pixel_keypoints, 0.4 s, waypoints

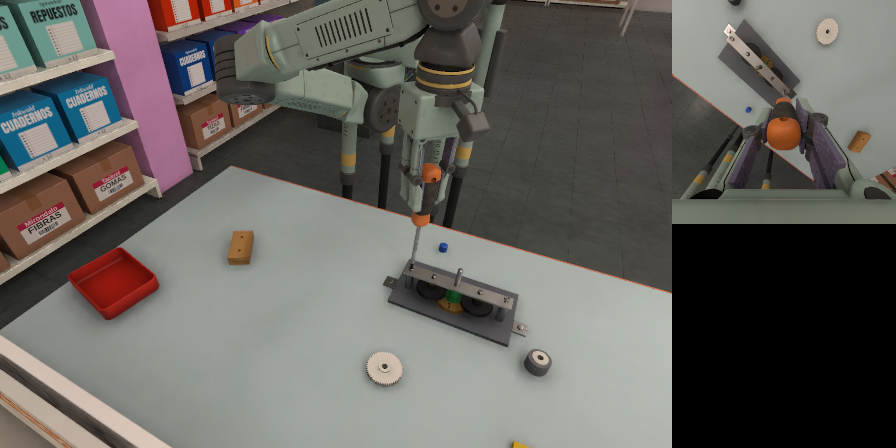R 126 -48 553, 1 78 62, -95 20 -24, 30. Base. Camera 520, 0 -78 -63

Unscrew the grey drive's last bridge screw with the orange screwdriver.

R601325504589443506588454500
